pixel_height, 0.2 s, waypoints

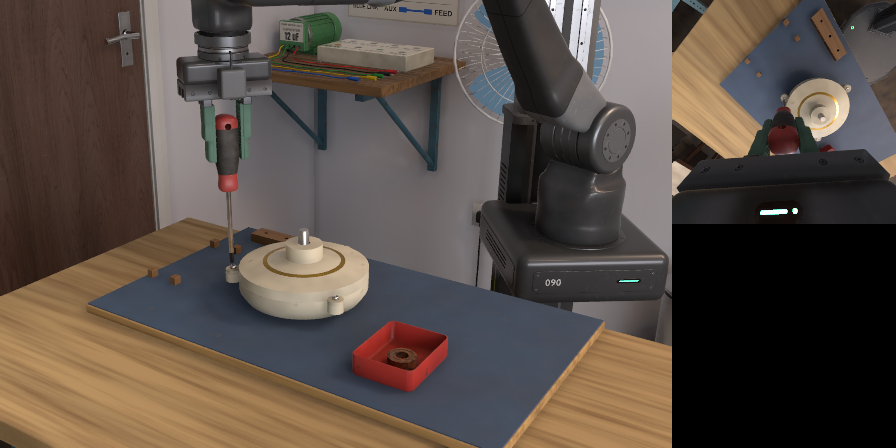R -139 308 1066, 0 100 1, 93 0 38, 31. Camera 529, 0 36 93, 100 -1 0

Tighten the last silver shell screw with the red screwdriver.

R225150221500444500490
